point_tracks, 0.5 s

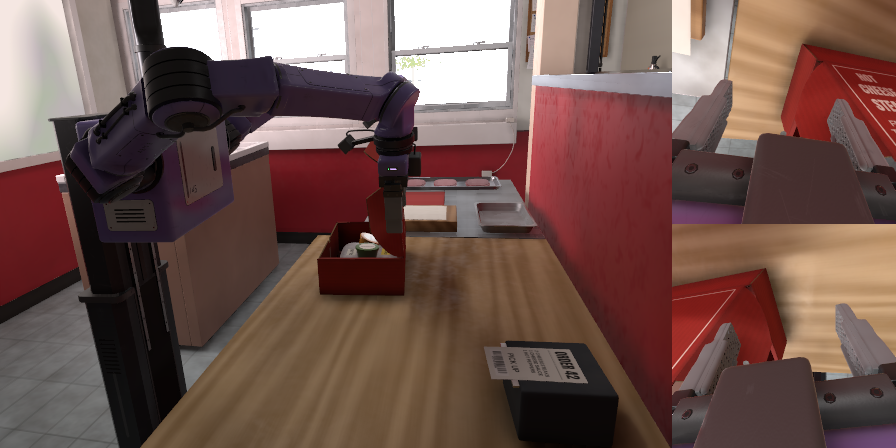R 113 -21 871, 10 87 48, -18 49 -85, 94. L 179 -148 1281, 3 100 8, -11 8 -99, 94. Base. Camera 1264, -6 -96 -29
0: (393.3, 150.8, 0.814)
1: (397.7, 198.2, 0.920)
2: (393.2, 226.6, 0.823)
10: (399.2, 124.8, 1.271)
11: (400.7, 168.4, 1.224)
12: (399.4, 169.7, 1.337)
base: (0.000, 0.000, 0.000)

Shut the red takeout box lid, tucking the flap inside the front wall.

0: (393.0, 150.5, 0.815)
1: (397.5, 197.9, 0.921)
2: (393.1, 226.3, 0.824)
10: (398.8, 124.8, 1.272)
11: (400.4, 168.3, 1.225)
12: (399.2, 169.7, 1.338)
